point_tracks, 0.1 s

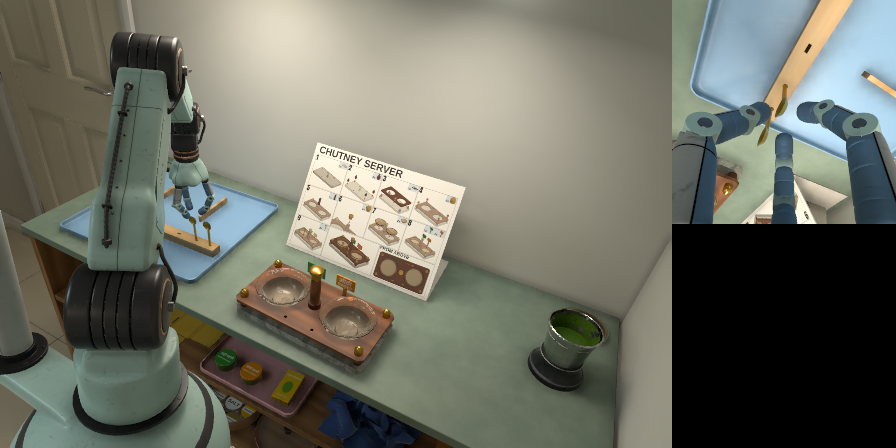R -374 -38 1253, -8 82 56, 44 -48 76, 28, tips 0 -22 147, 19 11 147, -19 11 147. Base. Camera 831, 7 -82 -56
0: (187.0, 167.5, 1.186)
1: (185.3, 212.7, 1.235)
2: (197.5, 204.4, 1.271)
3: (0.000, -0.022, 0.147)
4: (0.019, 0.011, 0.147)
5: (-0.019, 0.011, 0.147)
base: (0.000, 0.000, 0.000)

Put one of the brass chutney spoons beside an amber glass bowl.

0: (188.2, 172.4, 1.194)
1: (186.1, 217.1, 1.243)
2: (198.2, 208.6, 1.279)
